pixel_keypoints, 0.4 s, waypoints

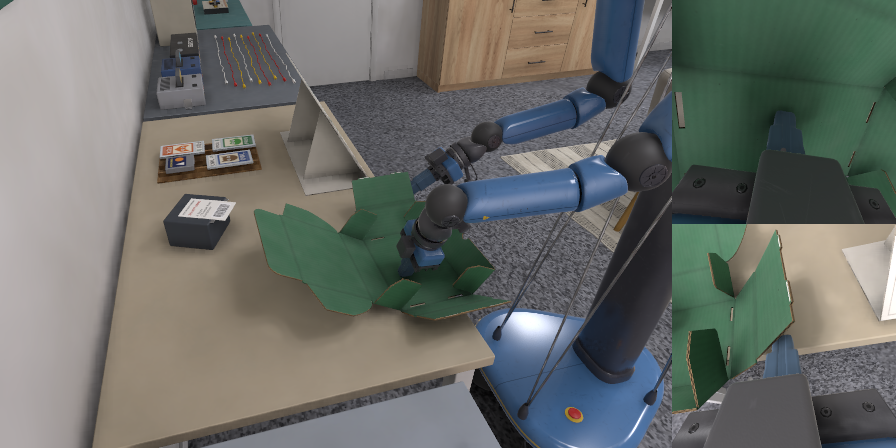R 190 -89 1192, -82 56 13, -27 -56 78, 0. L 151 99 1014, -21 59 78, -24 -80 54, 0. Base. Camera 1492, -1 -81 -58

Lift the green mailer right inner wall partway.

R622391433584445439579436445 L588528509567567509571582506 B500500500
